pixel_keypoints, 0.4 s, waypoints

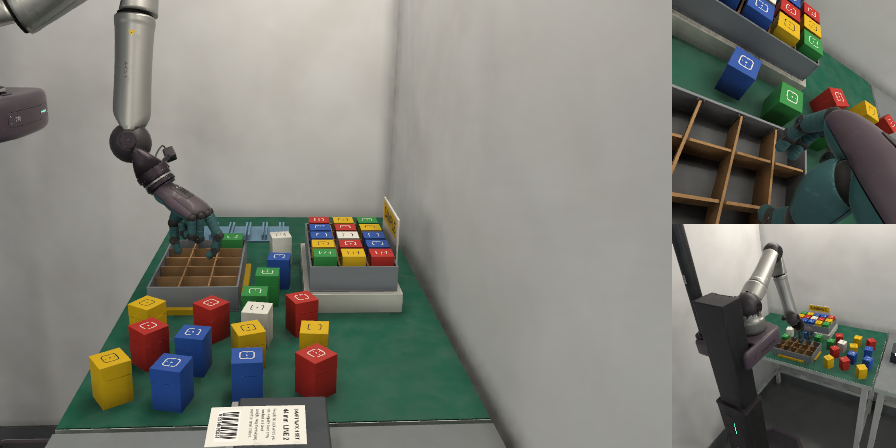R -279 49 1236, -3 96 29, 98 8 -19, 54, tips 15 12 124, 24 81 125, 7 81 125, -10 40 66, -21 39 60. Base. Camera 520, 3 -96 -29

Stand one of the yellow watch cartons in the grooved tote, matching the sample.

R305490347293583363327597341t500501500i500500500m500500500r500500500l501500499 B500500500
